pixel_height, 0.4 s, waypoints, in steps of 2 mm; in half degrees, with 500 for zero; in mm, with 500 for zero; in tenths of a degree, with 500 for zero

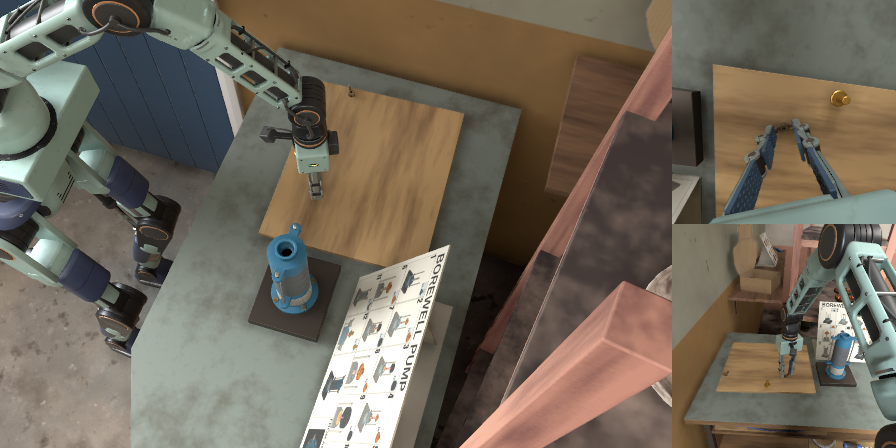R -68 1207 697, 1 100 0, -11 0 99, 29. Base. Camera 2054, -2 89 45, 100 2 0

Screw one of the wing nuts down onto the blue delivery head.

R312168461500455499492 B500500500
